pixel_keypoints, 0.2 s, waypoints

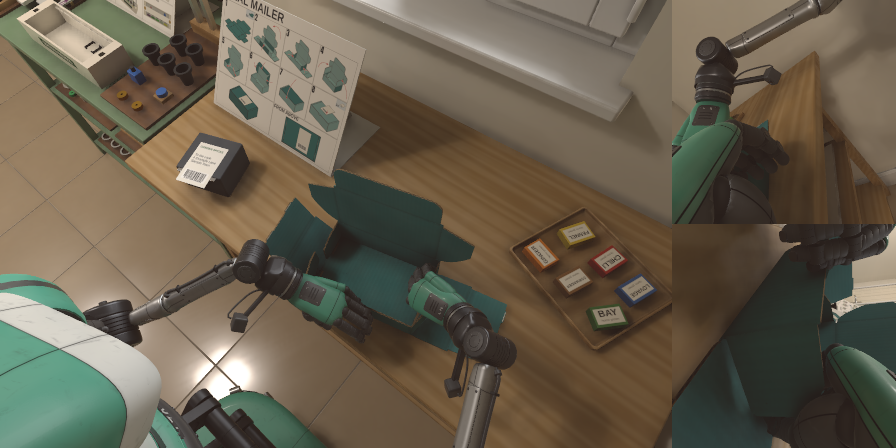R 186 127 892, 28 -17 94, -91 -37 20, 0, tips 15 41 125, 21 53 125, 5 55 125, -13 57 122, -27 59 109. L 14 199 853, 41 57 71, -82 -12 56, 63, tips 15 -8 124, 21 -85 125, 4 -86 125, -13 -86 122, -26 -86 110. Base. Camera 870, -9 -50 -86

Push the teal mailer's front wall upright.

R587627504600600503587592504t507518493i498490496m500492496r501499499l500500500 L480613502490648501526664502t500500500i500500501m500499500r500500500l497496498 B500500500
